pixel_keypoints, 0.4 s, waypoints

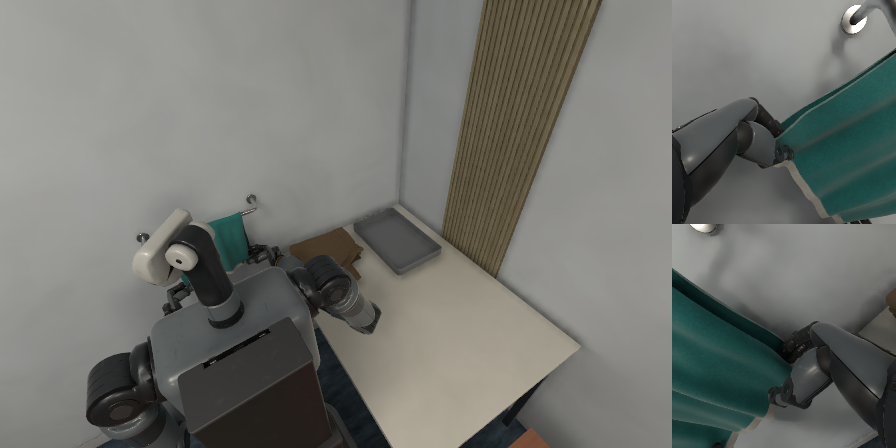R -358 131 1287, -98 18 8, -1 -47 88, 52, tips 17 13 123, 27 81 125, 6 81 125, -16 81 121. L -549 222 1208, 48 -56 68, 86 19 -47, 0, tips 17 -38 124, 24 -51 125, 6 -52 125, -13 -48 121. Base. Camera 1034, -8 -76 -64

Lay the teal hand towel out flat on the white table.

Rt500500500i500500500m500500500r500500500 L324638433355604442352603444t506460479i498524488m500512493r499500500 B500500500
